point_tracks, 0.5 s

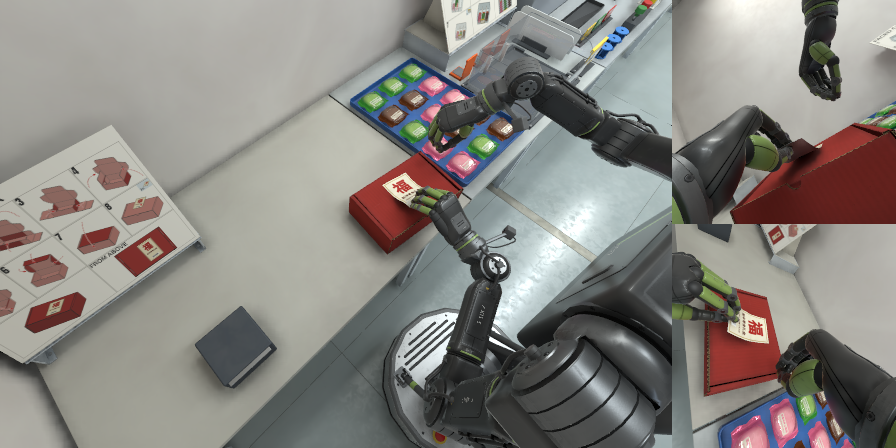R 270 -191 863, -4 47 88, -100 -2 -3, 0, tips 16 45 120, 21 54 123, 4 55 123, -12 61 122, -27 62 109. L 211 -66 835, -53 -39 75, 28 75 60, 0, tips 15 -41 123, 21 -51 125, 4 -54 124, -13 -48 122, -28 -50 109. Base. Camera 1597, 0 -48 -87
0: (460.1, 109.8, 0.758)
1: (447.1, 146.5, 0.863)
2: (439.2, 146.3, 0.863)
3: (0.016, 0.045, 0.120)
4: (0.021, 0.054, 0.123)
5: (0.004, 0.055, 0.123)
6: (-0.012, 0.061, 0.122)
7: (-0.027, 0.062, 0.109)
10: (462.7, 214.4, 0.745)
11: (423.0, 199.1, 0.841)
12: (421.9, 192.5, 0.829)
13: (0.015, -0.041, 0.123)
14: (0.021, -0.051, 0.125)
15: (0.004, -0.054, 0.124)
16: (-0.013, -0.048, 0.122)
17: (-0.028, -0.050, 0.109)
base: (0.000, 0.000, 0.000)

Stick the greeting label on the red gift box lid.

0: (434.3, 132.1, 0.756)
1: (429.5, 166.1, 0.861)
2: (417.2, 166.7, 0.861)
3: (0.015, 0.034, 0.125)
4: (0.021, 0.060, 0.126)
5: (0.004, 0.060, 0.126)
10: (463.1, 217.7, 0.750)
11: (423.6, 202.1, 0.846)
12: (422.5, 195.6, 0.834)
13: (0.017, -0.053, 0.118)
14: (0.020, -0.041, 0.121)
15: (0.005, -0.051, 0.122)
17: (-0.028, -0.051, 0.109)
